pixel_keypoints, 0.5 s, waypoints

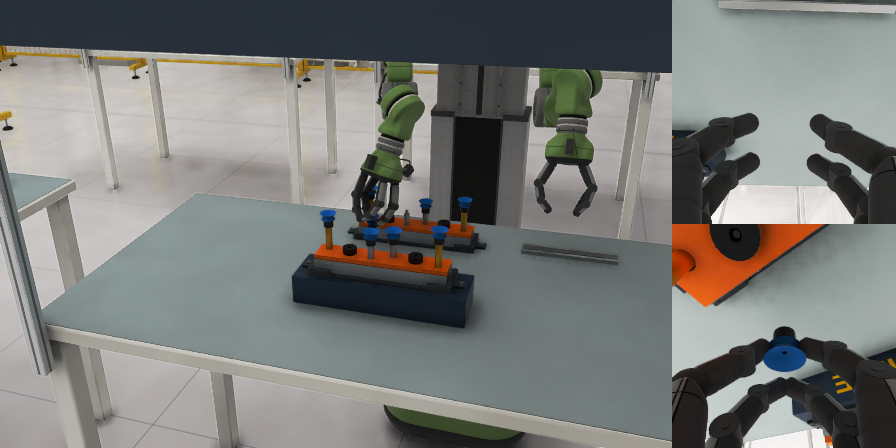R 69 -15 1547, -30 95 14, 64 30 -71, 20, tips 18 -17 146, 18 19 146, -18 6 146, -18 -3 146. L 455 -32 1408, -11 99 2, 95 11 -31, 40, tips 19 28 147, 18 -28 146, -18 -28 146, -18 28 146. Base. Camera 726, -3 -91 -42

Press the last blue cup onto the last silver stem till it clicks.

R581368508559441508566446514t500531483i500456471m500459468r500542465 L731386500741477499707473501i500500500m500500500r500500500 B500500500
